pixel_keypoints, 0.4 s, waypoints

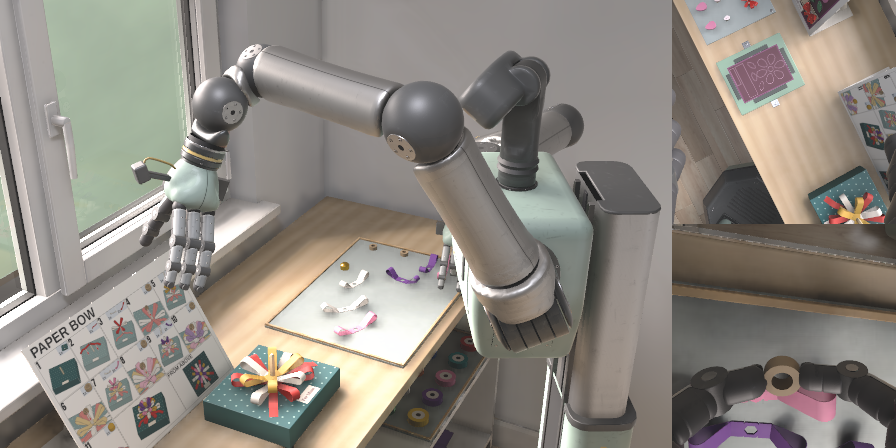R 307 122 2286, -2 91 42, -26 40 -88, 17, tips 0 -19 128, 23 93 137, 0 15 130, -23 93 137. L -245 47 1280, -36 91 20, -52 -38 77, 126, tips 0 76 145, 23 -74 147, 0 -74 147, -23 -74 147. Base. Camera 1167, -1 -89 -45

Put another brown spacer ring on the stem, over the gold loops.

R581492488580553485577559491t500503499i500498501m500496498r500490506 L357434500 B500500500
